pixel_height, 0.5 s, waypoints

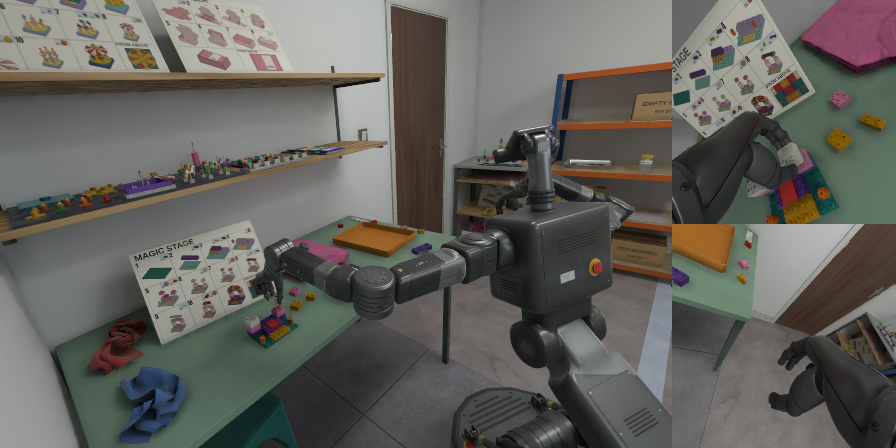R 698 514 1326, 0 100 0, -35 0 94, 44, tips 15 17 125, 24 76 125, 6 76 125, -10 40 66, -21 39 60. L -254 563 903, 1 100 1, 72 0 -69, 26, tips 15 -24 125, 23 -65 125, 6 -64 126, -10 -42 56, -22 -42 51. Base. Camera 648, -3 34 94, 100 9 0

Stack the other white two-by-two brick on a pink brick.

R506216133500500500501t499500500i500500500m500500500r500500500l500500500 L274299076500500500486t502473492i499512496m500514495r500500500l501501501 B500500500
